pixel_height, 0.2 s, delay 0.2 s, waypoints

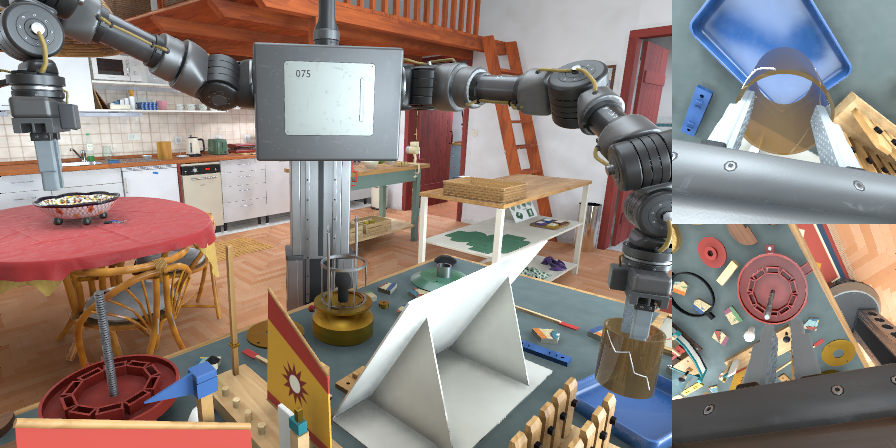R -429 89 632, 0 100 0, -36 0 93, 15. L 484 343 622, -1 100 1, -44 0 -90, 57. Base. Camera 490, 0 24 97, 100 0 0

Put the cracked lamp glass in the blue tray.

R053180402500500499500 L629348122500500500503 B500500500
